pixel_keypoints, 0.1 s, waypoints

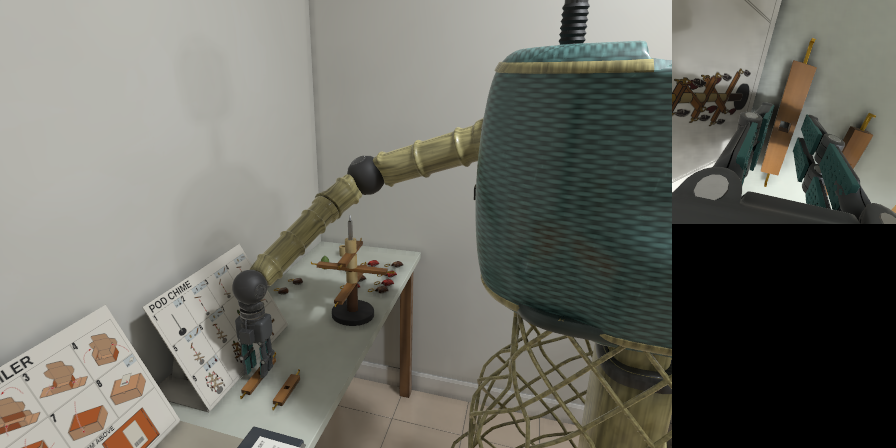R -208 377 1274, 4 95 32, 94 7 -32, 36. Base. Camera 803, -4 -94 -33

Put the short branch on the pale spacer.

R419659504413714504431720504 B500500500
